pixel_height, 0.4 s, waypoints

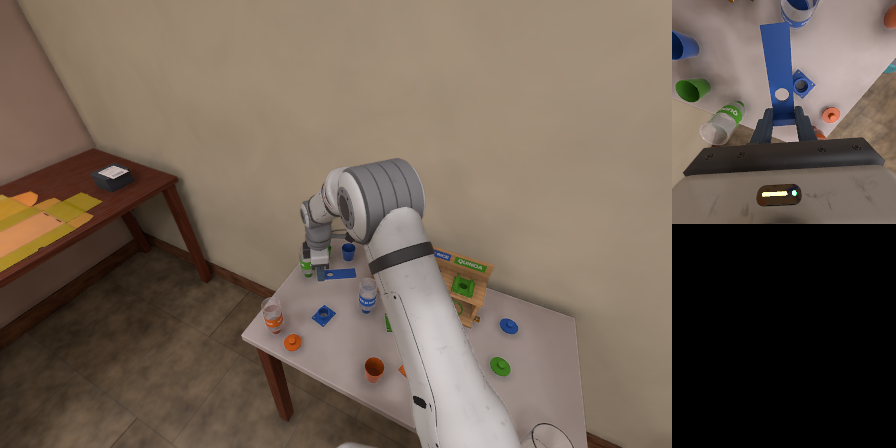R -45 695 595, 1 100 -1, 9 -1 -100, 30. Base. Camera 856, 0 65 76, 100 0 0

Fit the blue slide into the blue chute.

R366268194500448500495 B500500500
